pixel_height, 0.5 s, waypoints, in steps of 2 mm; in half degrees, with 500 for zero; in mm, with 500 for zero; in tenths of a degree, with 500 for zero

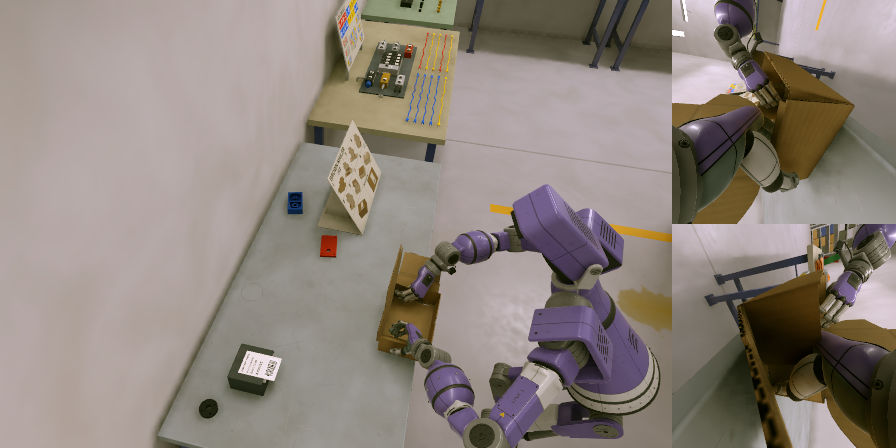R 266 1400 1047, -69 70 18, -24 1 -97, 0, tips 15 40 124, 22 53 125, 4 52 125, -13 51 121. L 218 1368 832, -65 72 24, -30 4 -95, 43, tips 15 -18 124, 21 -76 126, 4 -76 125, -12 -77 121. Base. Camera 2202, 1 71 71, 100 -2 0

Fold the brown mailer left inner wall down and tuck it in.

R401295399500500501500t502517493i499489496m500497498r500499500 L391348401489500501499t500500500i500500499m500500500r500500500 B500500500
